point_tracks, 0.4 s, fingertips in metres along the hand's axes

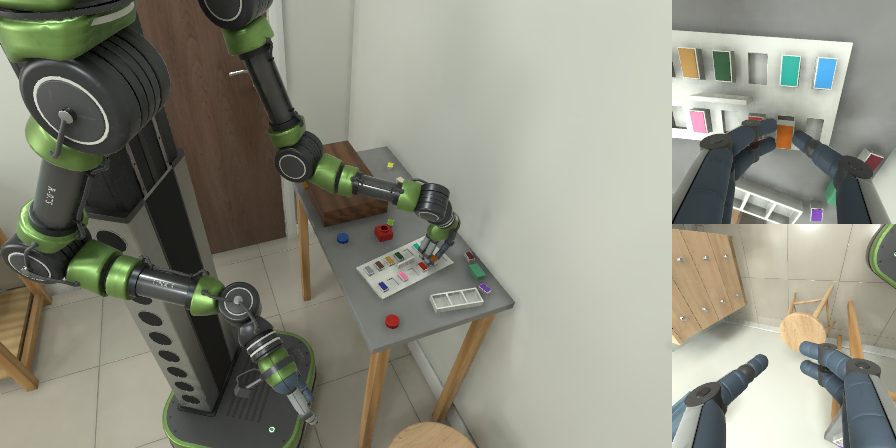R -54 347 777, 41 81 42, -36 -27 89, 34, tips 0 -26 145, 12 25 146, -12 25 146. L 278 94 1173, -7 75 66, 86 -29 42, 15, tips 0 17 145, 12 -15 146, -12 -15 147. Base. Camera 1700, 2 -73 -68
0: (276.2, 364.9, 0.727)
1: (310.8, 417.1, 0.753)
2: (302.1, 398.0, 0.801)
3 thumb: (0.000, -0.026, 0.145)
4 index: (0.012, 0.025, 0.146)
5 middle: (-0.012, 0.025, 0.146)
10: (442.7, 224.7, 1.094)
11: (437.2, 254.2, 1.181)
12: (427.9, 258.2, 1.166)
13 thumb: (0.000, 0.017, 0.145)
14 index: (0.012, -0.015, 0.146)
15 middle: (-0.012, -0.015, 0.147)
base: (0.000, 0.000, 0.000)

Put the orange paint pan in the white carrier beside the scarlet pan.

0: (276.1, 365.0, 0.727)
1: (310.7, 417.2, 0.753)
2: (302.1, 398.0, 0.801)
3 thumb: (0.000, -0.025, 0.145)
10: (442.1, 226.9, 1.101)
11: (434.8, 256.8, 1.184)
12: (429.4, 259.2, 1.175)
13 thumb: (0.000, 0.010, 0.142)
14 index: (0.012, -0.010, 0.144)
15 middle: (-0.012, -0.008, 0.144)
